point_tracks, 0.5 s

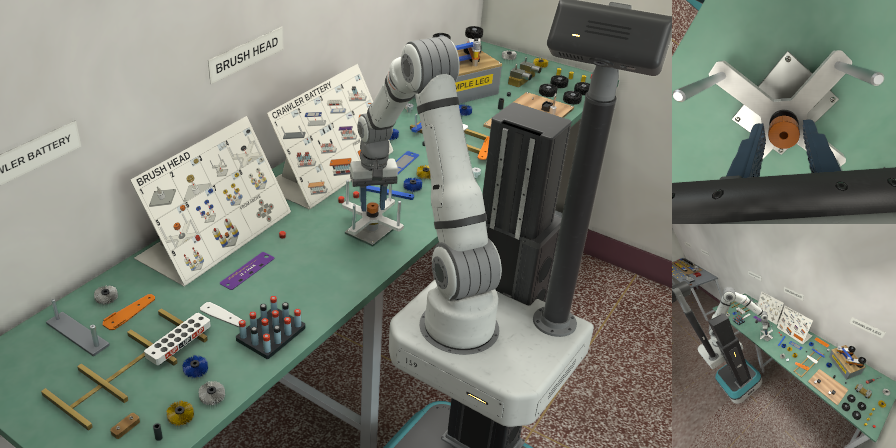R 93 -48 2076, 0 82 58, -99 8 -11, 37. Base. Camera 1239, 0 -82 -58
0: (373.0, 163.3, 2.006)
1: (382.9, 203.1, 2.079)
2: (360.8, 204.9, 2.073)
base: (0.000, 0.000, 0.000)

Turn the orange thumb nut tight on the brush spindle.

0: (373.6, 163.3, 2.005)
1: (383.2, 204.9, 2.072)
2: (360.8, 203.1, 2.078)
